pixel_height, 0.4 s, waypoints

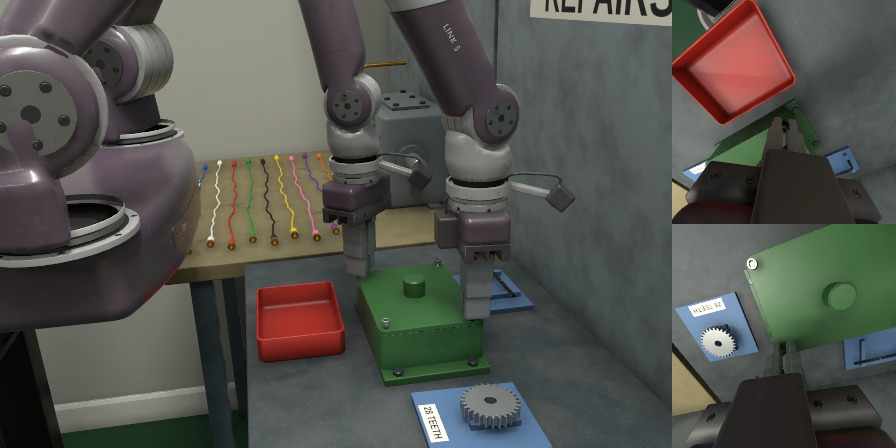R 143 351 664, -1 100 -1, -3 1 100, 9. L 14 352 799, 0 100 0, 57 0 82, 8. Base. Camera 428, -2 34 94, 100 6 0

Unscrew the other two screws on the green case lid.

R474304076500498500511 L359264075500498500512 B500500500
